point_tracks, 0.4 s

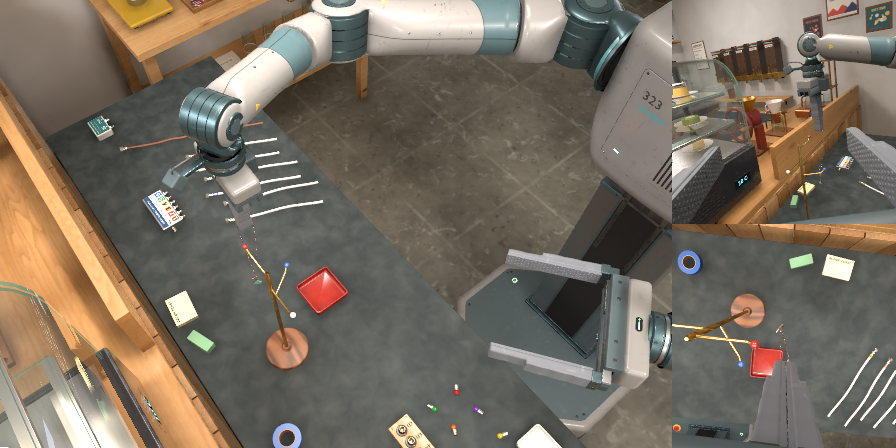R -163 -7 1004, 3 54 84, -58 -68 45, 0. L 224 103 744, -95 -21 25, 31 -80 51, 128. Camera 1221, -3 -54 -84
0: (229.7, 177.8, 0.903)
1: (245.2, 222.9, 0.999)
2: (239.5, 215.2, 1.008)
10: (604.4, 324.9, 0.715)
11: (515.3, 254.4, 0.782)
12: (497.2, 353.7, 0.707)

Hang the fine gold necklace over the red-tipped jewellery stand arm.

0: (216.5, 182.9, 0.897)
1: (233.1, 227.6, 0.993)
2: (227.1, 220.1, 1.002)
10: (604.5, 325.1, 0.715)
11: (515.4, 254.5, 0.782)
12: (497.2, 353.8, 0.707)
